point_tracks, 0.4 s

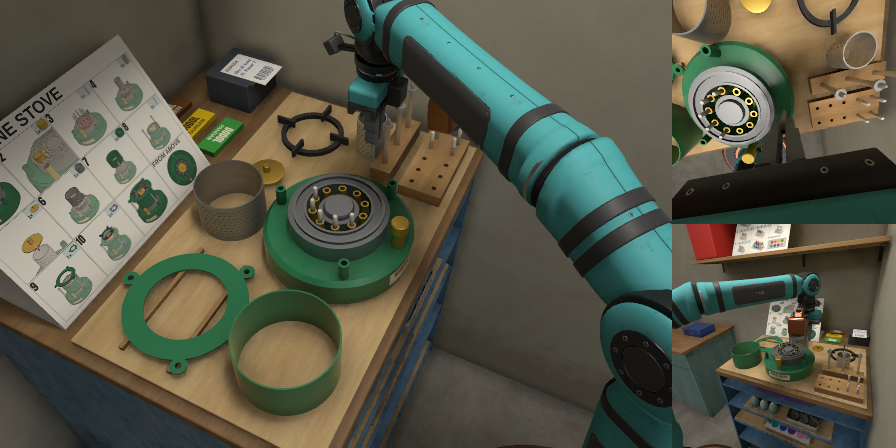R 62 -149 965, 0 65 76, 44 -68 58, 6. Camera 827, 0 -66 -75
0: (376.4, 70.6, 0.874)
1: (369.5, 137.2, 0.958)
2: (376.1, 127.8, 0.973)

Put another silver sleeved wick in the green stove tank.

0: (326.0, 97.0, 0.854)
1: (323.6, 161.7, 0.938)
2: (329.3, 154.0, 0.950)
